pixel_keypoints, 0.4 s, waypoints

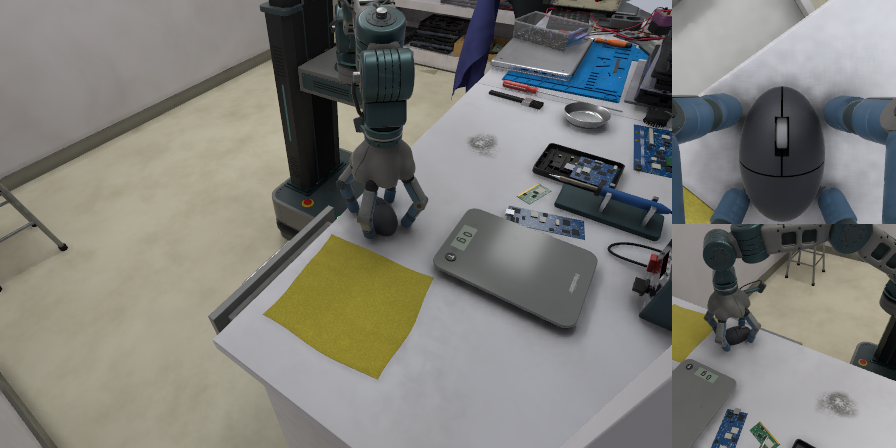R 82 -22 735, 5 72 70, 90 27 -34, 83, tips 0 -52 157, 49 0 157, 0 50 157, -51 0 157. Camera 1266, -4 -72 -70

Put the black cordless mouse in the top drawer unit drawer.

R545403501524474496562490507t500512500i489500500m500488500r511500500
